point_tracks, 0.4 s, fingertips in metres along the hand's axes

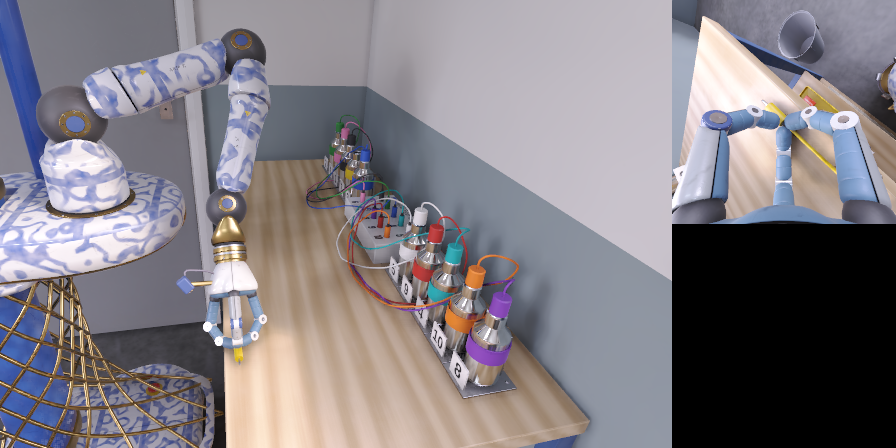R -173 216 748, 12 98 -17, -24 20 95, 7, tips 0 -14 133, 9 5 134, -9 5 133. Base. Camera 559, 6 -88 -47
0: (231.2, 277.6, 0.769)
1: (236.8, 346.5, 0.736)
2: (236.5, 345.3, 0.761)
3 thumb: (0.000, -0.014, 0.133)
4 index: (0.009, 0.005, 0.134)
5 middle: (-0.009, 0.005, 0.133)
base: (0.000, 0.000, 0.000)

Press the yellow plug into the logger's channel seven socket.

0: (231.3, 277.9, 0.769)
1: (236.8, 346.6, 0.739)
2: (236.6, 345.8, 0.758)
3 thumb: (0.000, -0.010, 0.131)
4 index: (0.006, 0.003, 0.131)
5 middle: (-0.006, 0.004, 0.130)
